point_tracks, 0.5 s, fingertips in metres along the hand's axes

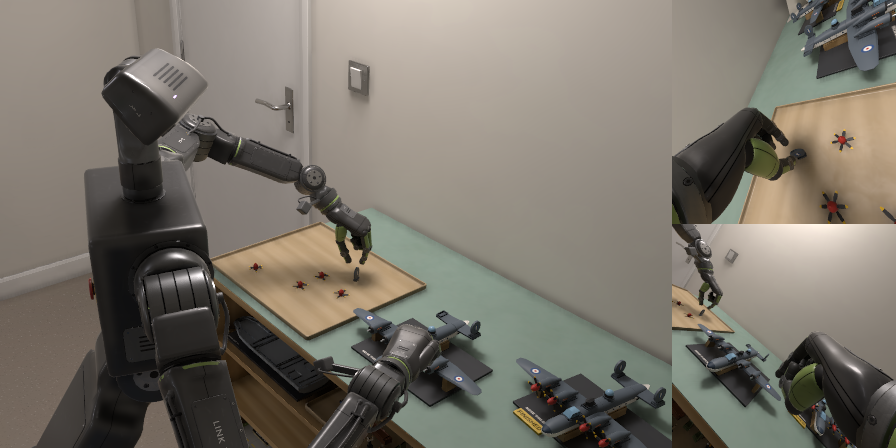R 135 238 1334, 28 42 86, 36 -88 31, 0, tips 21 44 80, 18 48 124, 6 44 74, -10 40 66, -22 38 59. L 47 84 1850, 8 90 42, -95 -6 31, 9, tips 15 -30 125, 15 -64 126, 6 -44 74, -10 -40 66, -21 -39 60. Base. Camera 969, 1 -89 -45
0: (397.7, 338.4, 1.230)
1: (409.9, 363.8, 1.331)
2: (413.7, 353.1, 1.337)
3 thumb: (0.021, 0.044, 0.080)
4 index: (0.018, 0.048, 0.124)
5 middle: (0.006, 0.044, 0.074)
6 ring: (-0.010, 0.040, 0.066)
7 little: (-0.022, 0.038, 0.059)
10: (351.0, 212.8, 1.800)
11: (348.7, 257.2, 1.855)
12: (359.9, 258.1, 1.846)
13 thumb: (0.015, -0.030, 0.125)
14 index: (0.015, -0.064, 0.126)
15 middle: (0.006, -0.044, 0.074)
16 ring: (-0.010, -0.040, 0.066)
17 little: (-0.021, -0.039, 0.060)
base: (0.000, 0.000, 0.000)

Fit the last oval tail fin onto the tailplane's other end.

0: (397.6, 338.5, 1.230)
1: (409.8, 363.7, 1.331)
2: (413.6, 353.1, 1.337)
4 index: (0.017, 0.047, 0.125)
5 middle: (0.006, 0.044, 0.075)
10: (351.3, 213.9, 1.798)
11: (349.0, 258.2, 1.854)
12: (360.2, 259.1, 1.845)
14 index: (0.015, -0.063, 0.126)
